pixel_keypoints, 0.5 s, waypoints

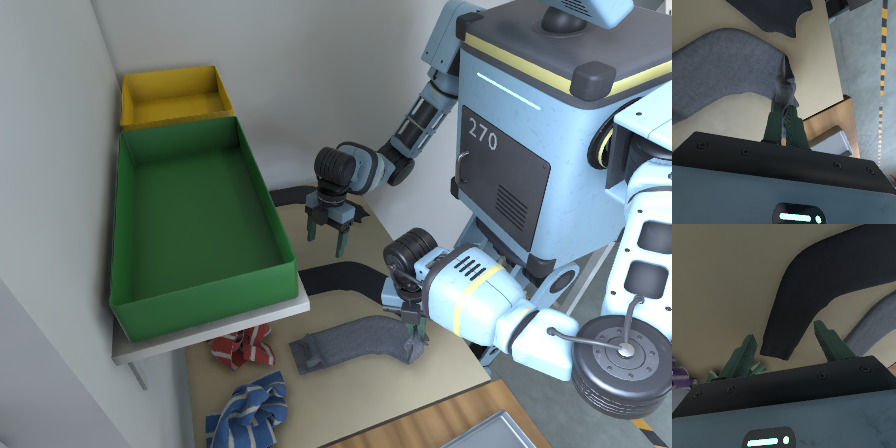R -26 49 989, -12 84 53, 77 41 -48, 80. L 159 209 800, 17 76 63, 93 8 -35, 7. Base. Camera 1553, 1 -76 -65

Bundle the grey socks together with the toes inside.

R494465500 L533585515554644512538644512 B500500500
